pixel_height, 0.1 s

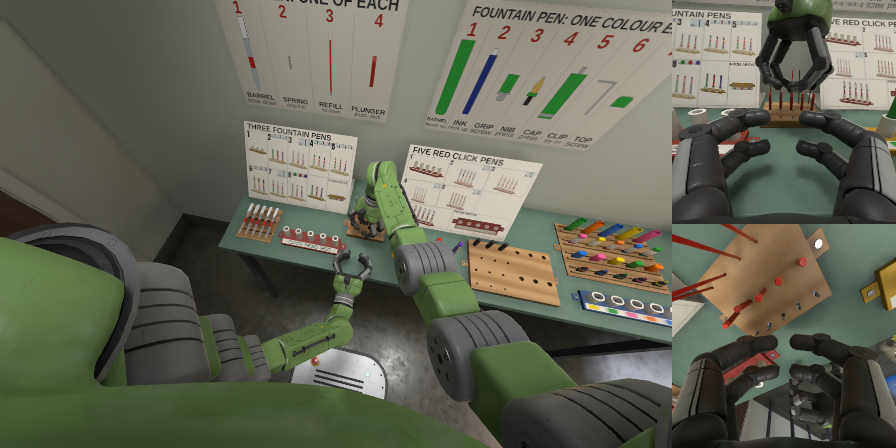R 96 780 450, -12 99 -11, 68 0 -74, 11, tips 18 -13 130, 18 14 131, -18 13 131, -18 -13 131. L 65 800 364, 25 0 97, 97 0 -25, 27, tips 18 22 131, 18 -21 131, -18 -22 131, -18 22 131. Base. Camera 840, 0 86 52, 100 0 0

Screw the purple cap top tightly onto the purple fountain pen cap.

R362228062500500500501t500500500i500500500m500500500r500500500 L354253041500500500499t500499501i500500500m500500500r500500500 B500500500
